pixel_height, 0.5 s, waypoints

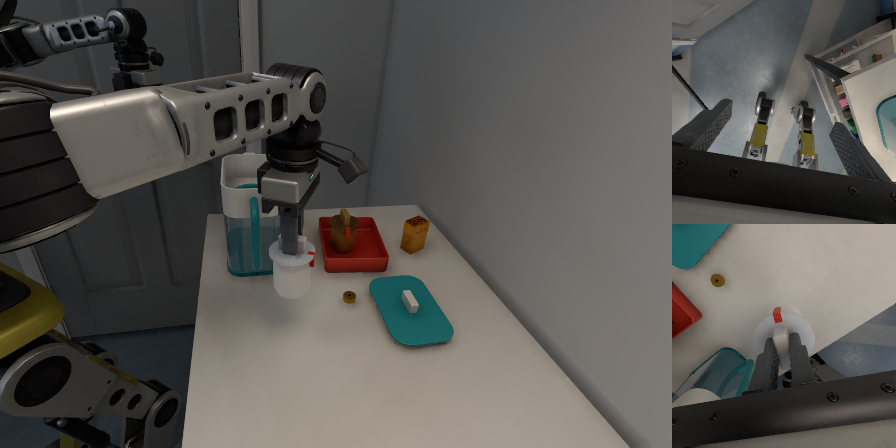R -41 301 453, 1 100 0, -21 0 -98, 13. L -444 279 904, 0 100 0, 90 0 -45, 110. Base. Camera 501, 4 51 86, 100 -7 0

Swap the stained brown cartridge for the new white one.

R270143307501566501487 L143121222 B500500500
